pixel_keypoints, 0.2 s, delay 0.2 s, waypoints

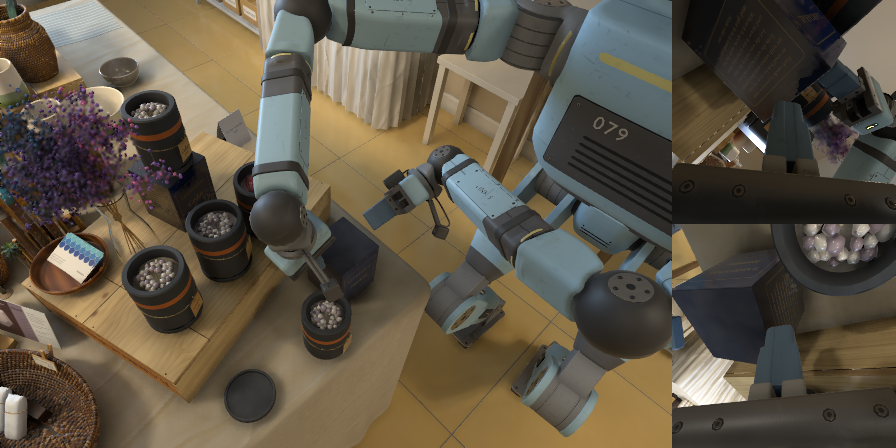R -39 64 748, 23 41 88, -69 71 -15, 0. L 71 -10 824, -81 58 -2, 2 -1 -100, 0. Camera 1515, 2 -63 -78

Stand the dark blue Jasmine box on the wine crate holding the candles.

R457529536482561531474573531 L583453525534505525532506525
